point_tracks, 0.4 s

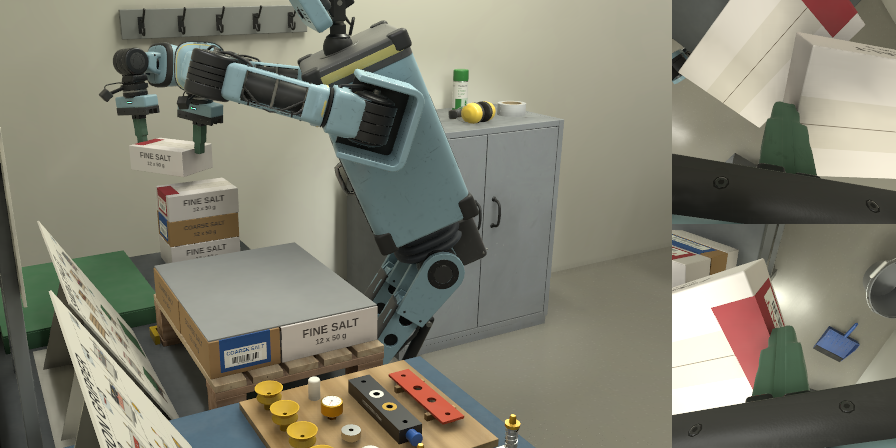R -511 -217 1993, 9 97 24, -83 -6 55, 0. L -344 -190 1902, -9 93 36, -84 -26 47, 0. Base. Camera 1453, -1 -95 -31
0: (134.9, 95.1, 1.964)
1: (144.4, 140.9, 1.988)
2: (139.2, 140.8, 1.999)
10: (199.4, 100.6, 1.859)
11: (195.5, 146.7, 1.907)
12: (201.5, 148.4, 1.897)
base: (0.000, 0.000, 0.000)

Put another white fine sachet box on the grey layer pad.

0: (135.8, 94.9, 1.959)
1: (146.3, 140.6, 1.980)
2: (141.0, 140.8, 1.991)
10: (197.8, 99.4, 1.858)
11: (192.6, 145.0, 1.908)
12: (198.7, 147.0, 1.899)
base: (0.003, 0.042, 0.226)
